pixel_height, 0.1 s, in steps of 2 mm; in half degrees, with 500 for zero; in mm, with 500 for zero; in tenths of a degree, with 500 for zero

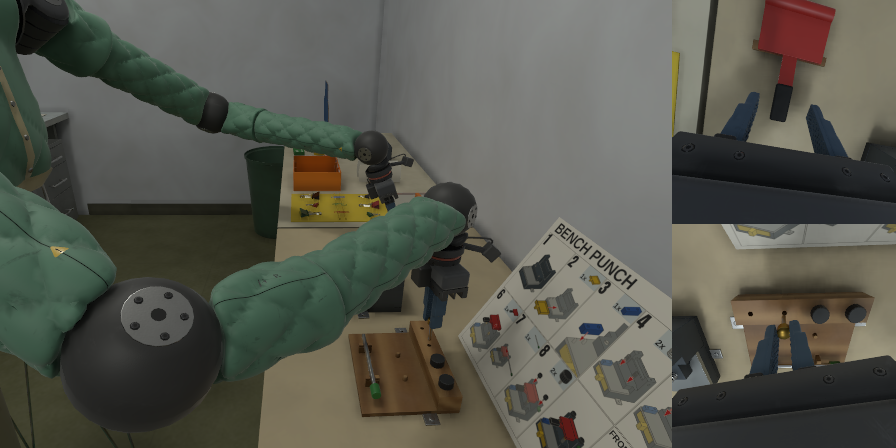R 189 471 658, 0 100 0, 28 0 -96, 15. L 177 480 1133, 37 93 3, 8 0 -100, 57. Base. Camera 1349, 1 41 91, 100 -3 0

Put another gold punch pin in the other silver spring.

R424295453500496500485 L393216435
